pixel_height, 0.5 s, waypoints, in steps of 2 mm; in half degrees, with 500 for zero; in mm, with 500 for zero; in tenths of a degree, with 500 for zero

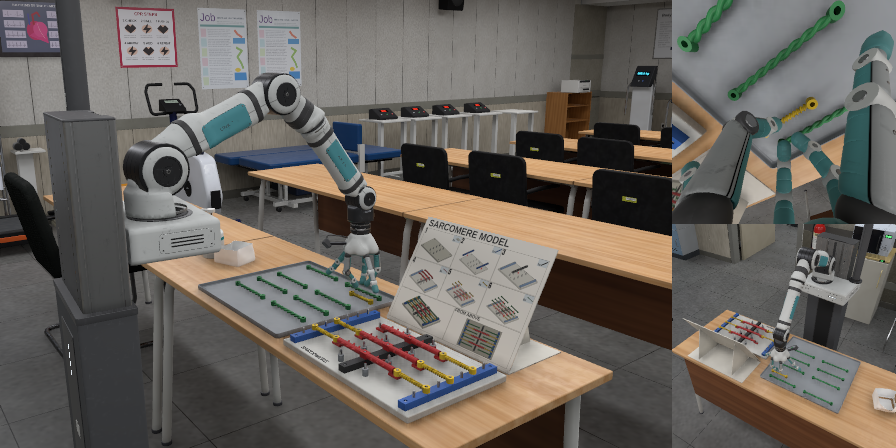R 65 624 1810, 0 100 -1, 81 1 59, 19, tips 0 -18 146, 110 -35 132, 10 14 146, -10 14 146, -113 -36 129. Base. Camera 1404, 0 24 97, 100 1 0

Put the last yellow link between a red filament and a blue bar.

R360286381501500500499t500500500i504499496m500500500r500500500l500500500 B500500500
